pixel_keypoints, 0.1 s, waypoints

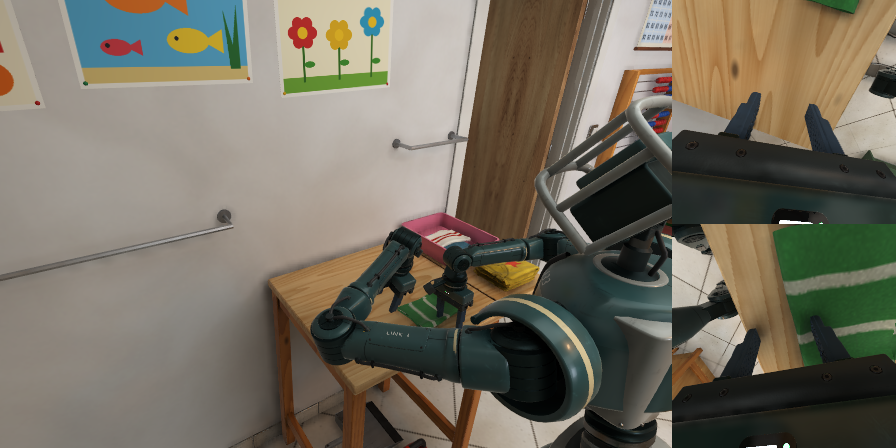R 342 288 1137, 2 91 41, -55 -33 76, 62. L 137 205 1028, -14 77 62, 50 59 -63, 56. Base. Camera 762, 1 -90 -43

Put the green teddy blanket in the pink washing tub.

R619595492625655495605636488 L559564501 B500500500
